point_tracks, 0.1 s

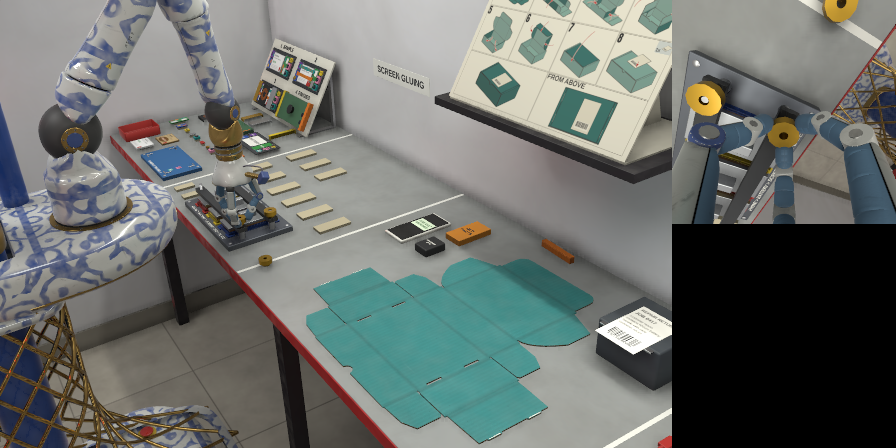R -218 -15 1651, 8 88 47, -90 27 -35, 24, tips 0 -20 146, 17 11 146, -17 10 146. Base. Camera 808, -7 -88 -47
0: (230.6, 167.5, 1.595)
1: (247.6, 213.6, 1.659)
2: (229.0, 218.8, 1.643)
3: (0.000, -0.020, 0.146)
4: (0.017, 0.011, 0.146)
5: (-0.017, 0.010, 0.146)
base: (0.000, 0.000, 0.000)

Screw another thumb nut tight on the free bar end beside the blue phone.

0: (230.6, 167.5, 1.595)
1: (244.8, 215.6, 1.651)
2: (231.9, 216.8, 1.651)
3: (0.000, -0.014, 0.143)
4: (0.009, 0.007, 0.142)
5: (-0.009, 0.005, 0.142)
